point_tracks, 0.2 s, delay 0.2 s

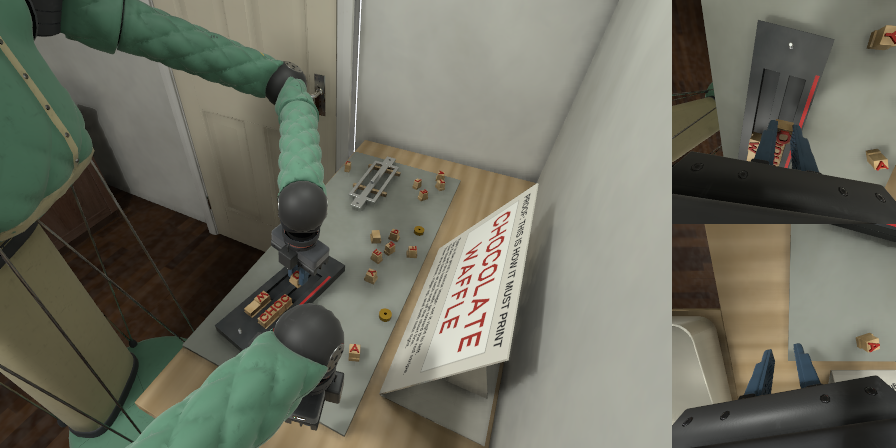R -36 296 604, -1 74 68, 24 -66 72, 28. L -80 109 798, -11 67 74, 79 51 -35, 19. Base. Camera 709, 1 -74 -67
0: (310.1, 372.0, 0.523)
1: (308.4, 422.2, 0.587)
2: (316.7, 392.2, 0.621)
10: (299.6, 238.0, 0.710)
11: (304.2, 279.2, 0.792)
12: (290.4, 269.0, 0.805)
base: (0.000, 0.000, 0.000)

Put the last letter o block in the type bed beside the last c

0: (310.3, 371.6, 0.523)
1: (308.5, 421.8, 0.587)
2: (316.8, 391.9, 0.621)
10: (293.8, 245.3, 0.707)
11: (297.3, 285.1, 0.790)
12: (285.9, 276.1, 0.801)
